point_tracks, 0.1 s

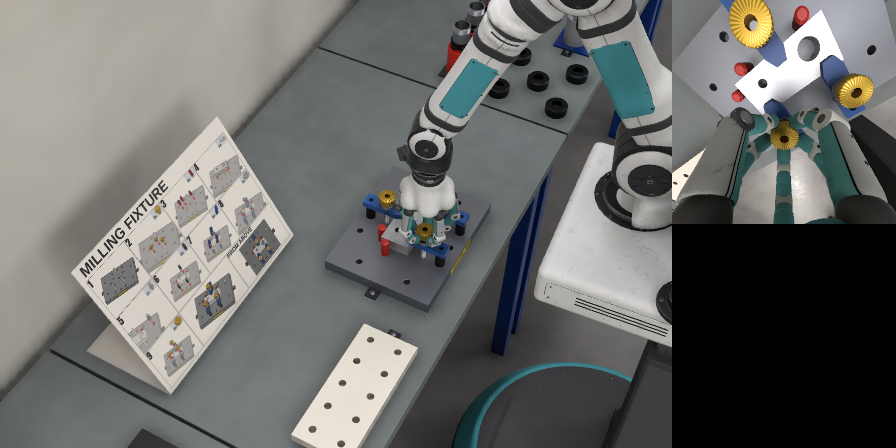R 168 12 1816, 3 65 76, 86 37 -35, 31, tips 0 -24 147, 23 -7 147, 14 20 147, -14 19 147, -22 -7 147. Base. Camera 1497, -2 -65 -76
0: (426.8, 185.8, 1.725)
1: (411.9, 224.1, 1.825)
2: (436.2, 234.2, 1.807)
3: (0.000, -0.024, 0.147)
4: (0.023, -0.007, 0.147)
5: (0.014, 0.020, 0.147)
6: (-0.014, 0.019, 0.147)
7: (-0.022, -0.007, 0.147)
base: (0.000, 0.000, 0.000)

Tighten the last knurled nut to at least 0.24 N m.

0: (427.0, 185.8, 1.725)
1: (415.7, 226.0, 1.822)
2: (432.3, 232.4, 1.811)
3: (0.000, -0.011, 0.141)
4: (0.008, -0.003, 0.139)
5: (0.005, 0.007, 0.139)
6: (-0.005, 0.007, 0.139)
7: (-0.006, -0.002, 0.139)
